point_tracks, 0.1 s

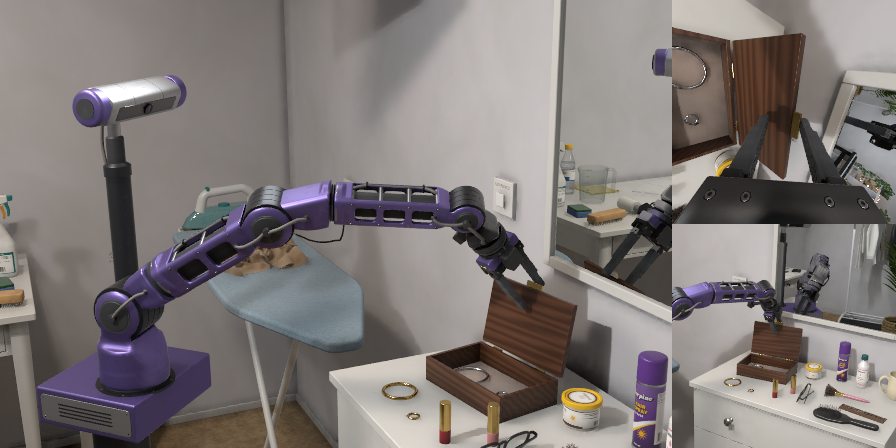R 372 131 1653, 58 64 50, 64 -74 21, 46. Camera 745, -2 -97 -26
0: (498.2, 251.8, 1.593)
1: (518.2, 303.9, 1.646)
2: (538.5, 278.2, 1.660)

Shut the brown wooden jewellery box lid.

0: (490.7, 251.5, 1.583)
1: (511.1, 303.9, 1.636)
2: (531.6, 278.1, 1.650)
